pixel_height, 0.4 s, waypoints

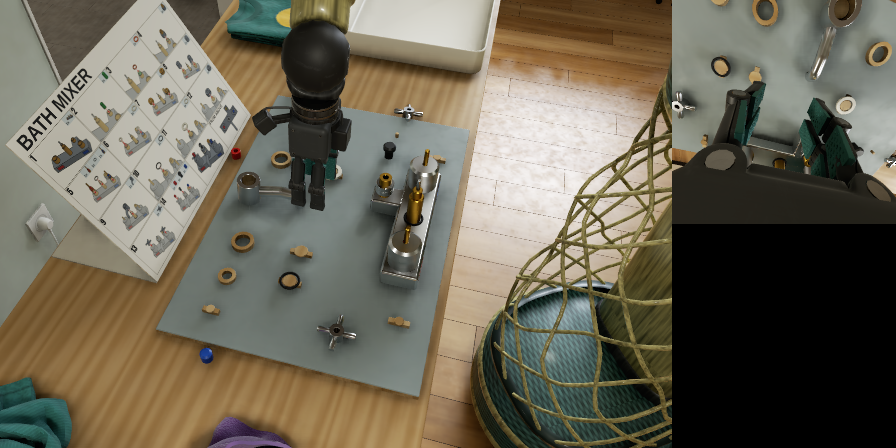R -30 668 624, -3 100 1, 25 0 97, 55. Camera 797, 0 78 63, 100 0 0

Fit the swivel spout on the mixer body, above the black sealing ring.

R247166092501499503500
